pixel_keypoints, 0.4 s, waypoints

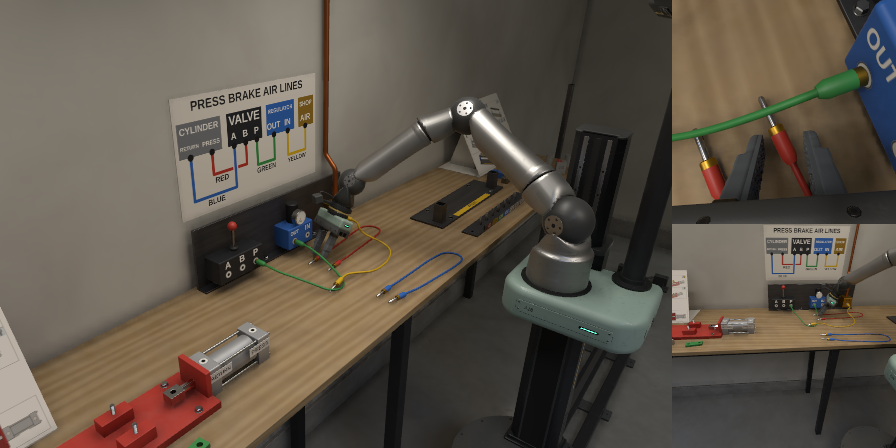R -48 83 1557, -42 90 9, -59 -34 73, 31. Camera 1598, 2 -91 -42

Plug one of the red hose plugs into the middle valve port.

R499488500487550501477540501
